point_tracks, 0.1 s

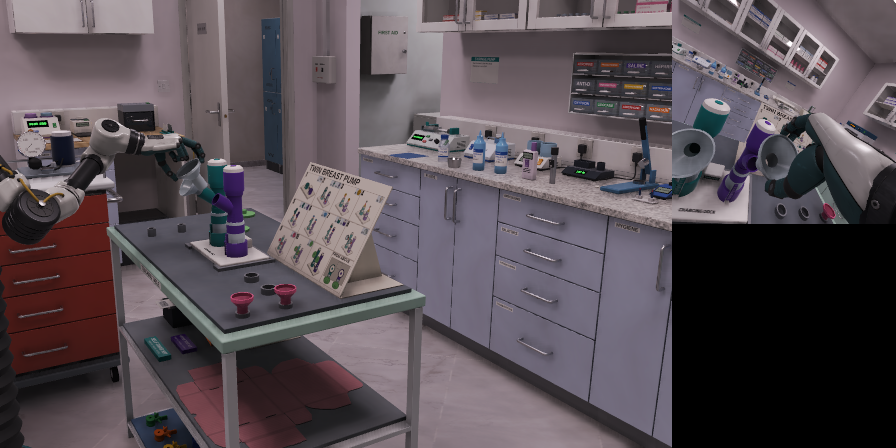R -399 -152 1804, 49 70 51, 80 -60 5, 69, tips 15 5 124, 24 89 125, 6 89 125, -10 42 56, -22 41 51. Base. Camera 613, 0 -97 -26
0: (158.0, 131.7, 1.743)
1: (172.7, 176.1, 1.802)
2: (199.6, 156.3, 1.807)
3: (0.015, 0.005, 0.124)
4: (0.024, 0.089, 0.125)
5: (0.006, 0.089, 0.125)
6: (-0.010, 0.042, 0.056)
7: (-0.022, 0.041, 0.051)
base: (0.000, 0.000, 0.000)

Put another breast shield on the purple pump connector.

0: (158.8, 132.6, 1.746)
1: (176.0, 175.1, 1.806)
2: (198.3, 158.5, 1.810)
3: (0.016, 0.023, 0.123)
4: (0.023, 0.080, 0.125)
5: (0.006, 0.078, 0.124)
6: (-0.011, 0.042, 0.056)
7: (-0.021, 0.041, 0.052)
